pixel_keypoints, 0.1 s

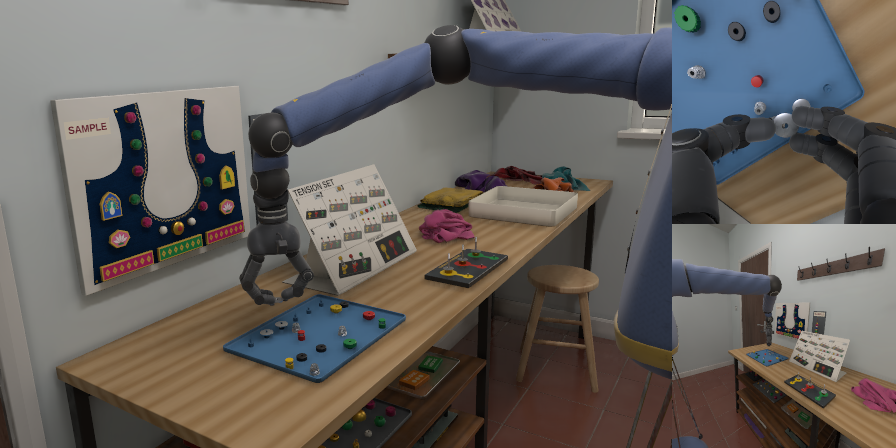R -126 164 1287, 3 96 27, -96 10 -25, 15, tips 0 -20 159, 15 17 160, -15 17 160. Camera 581, -4 -96 -26

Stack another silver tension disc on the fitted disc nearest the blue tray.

R459525524466600522457602524t500502499i500498499m500498499
